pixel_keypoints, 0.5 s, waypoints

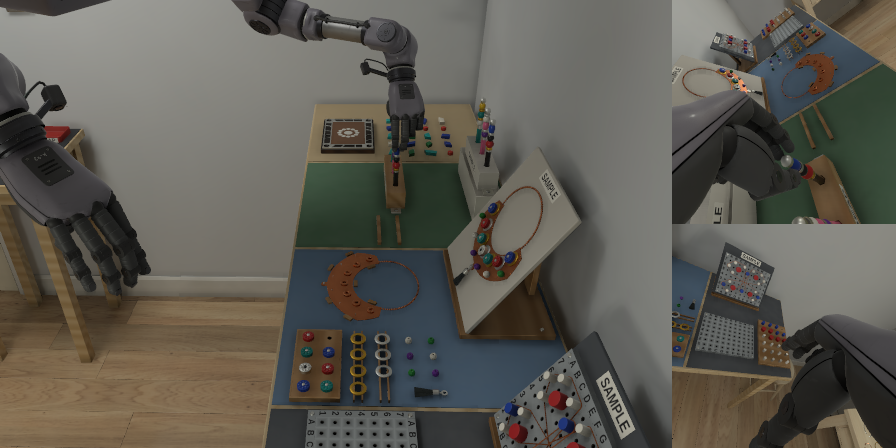R -270 35 684, 1 83 55, 87 26 -42, 96, tips 15 -12 123, 26 105 124, 5 106 125, -16 106 122, -40 102 103. L 141 -189 1405, 1 83 55, -8 -55 83, 20, tips 15 -29 125, 22 -64 126, 5 -64 126, -11 -40 65, -27 -38 58. Base. Camera 777, -1 -83 -55

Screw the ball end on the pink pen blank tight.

L562294493555362495565374493t500500500i500500500m500499500r500500501l500500501
